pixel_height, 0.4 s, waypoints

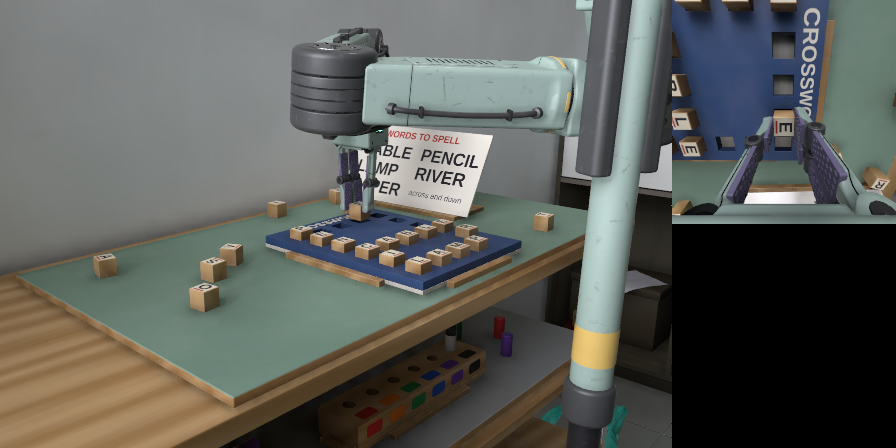R 38 267 1125, 0 100 0, -72 0 69, 25. Base. Camera 335, 0 27 96, 100 1 0

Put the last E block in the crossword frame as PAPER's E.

R359201064500500500491 B500500500
